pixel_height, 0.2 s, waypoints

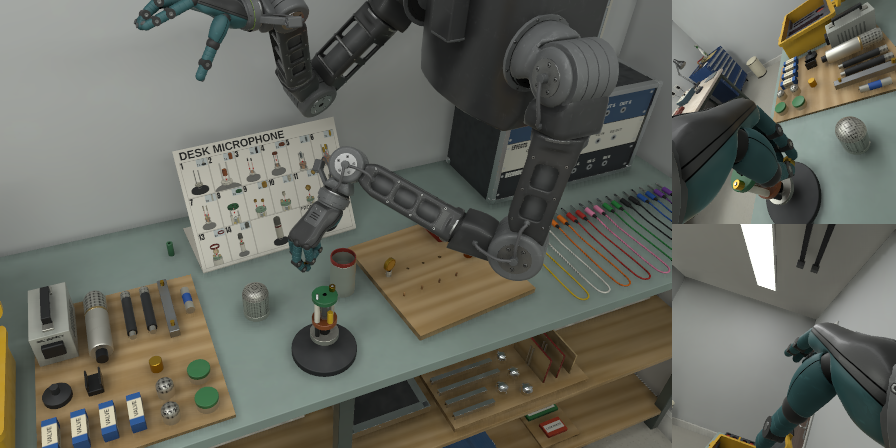R -251 380 926, -57 57 -59, -59 -79 -19, 96, tips 15 -12 123, 21 106 124, 4 106 125, -13 107 122. L -45 827 919, 0 100 0, 68 0 73, 1, tips 14 -38 124, 25 -54 126, 6 -54 125, -11 -43 56. Base. Camera 1009, 1 62 78, 100 -2 0

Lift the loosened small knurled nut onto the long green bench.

R174048629t500500500 L304268151501520501499t503490497i497510496m500503499r500500500 B500500500
